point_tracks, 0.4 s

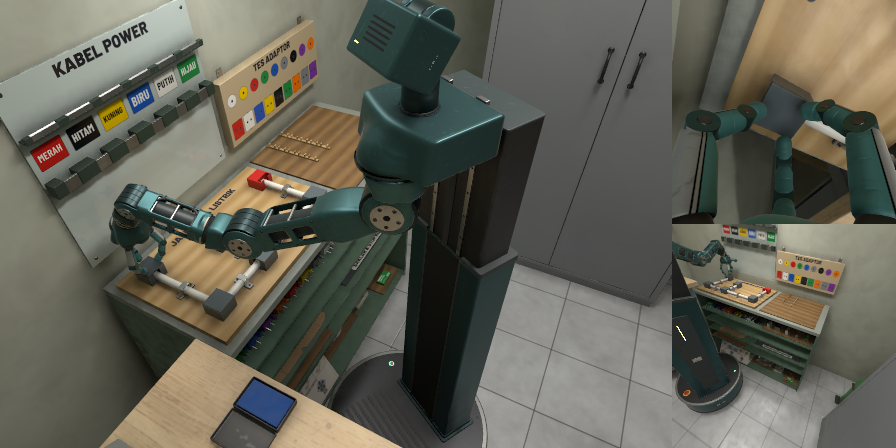R -494 97 1247, 6 73 69, 87 30 -40, 40, tips 0 -29 152, 24 14 152, -24 14 152. Base. Camera 1823, -6 -73 -68
0: (128.8, 227.2, 1.164)
1: (137.0, 256.6, 1.259)
2: (153.4, 264.3, 1.235)
3: (0.000, -0.029, 0.152)
4: (0.024, 0.014, 0.152)
5: (-0.024, 0.014, 0.152)
base: (0.000, 0.000, 0.000)

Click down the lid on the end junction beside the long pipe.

0: (131.0, 231.3, 1.174)
1: (139.6, 260.4, 1.267)
2: (154.7, 267.7, 1.245)
3: (0.000, -0.027, 0.152)
4: (0.022, 0.013, 0.152)
5: (-0.021, 0.013, 0.152)
